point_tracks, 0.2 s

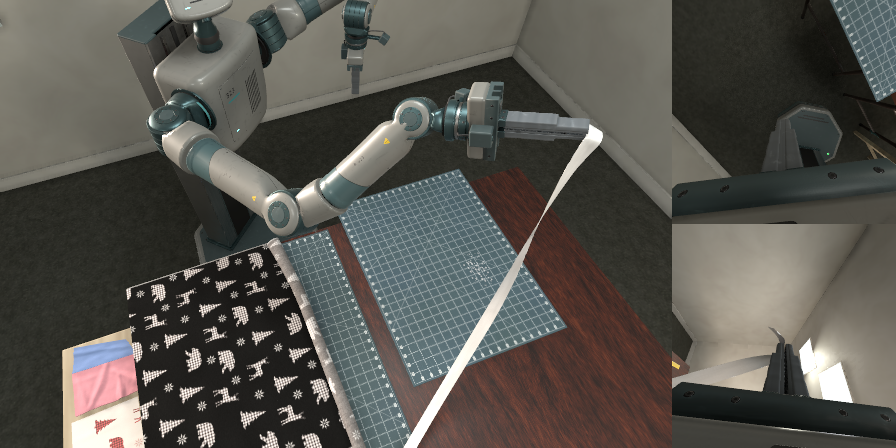R 376 -146 669, 90 17 -40, -22 -61 -76, 2. L 64 -445 1432, 2 56 83, -9 83 -56, 0. Camera 1177, -2 -56 -83
0: (496.9, 122.6, 0.717)
1: (577.1, 133.6, 0.677)
2: (579.9, 122.8, 0.661)
10: (355.0, 56.6, 1.332)
11: (354.2, 90.4, 1.426)
12: (354.6, 86.5, 1.437)

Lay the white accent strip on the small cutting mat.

0: (476.4, 115.2, 0.784)
1: (547.6, 124.7, 0.753)
2: (550.1, 115.6, 0.738)
10: (354.9, 56.7, 1.332)
11: (354.2, 90.5, 1.426)
12: (354.6, 86.5, 1.437)
